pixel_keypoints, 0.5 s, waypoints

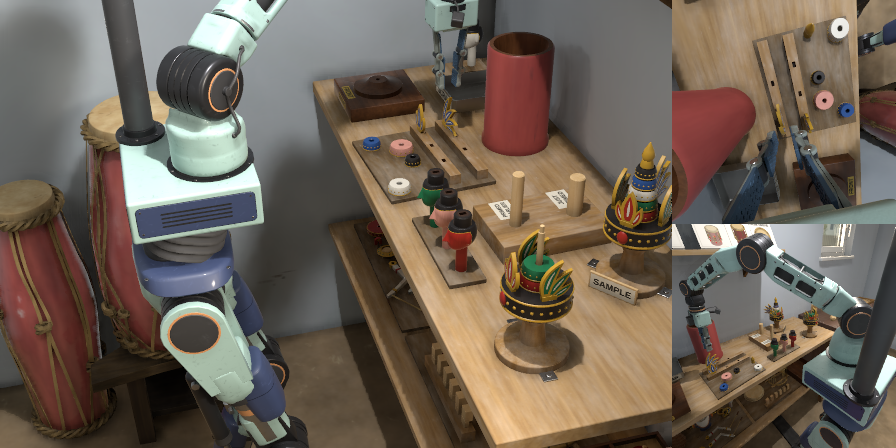R 241 -315 2062, 3 81 58, -95 20 -24, 24. Base. Camera 1045, -4 -83 -55

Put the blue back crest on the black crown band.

R612207508619281508600286508 B500500500
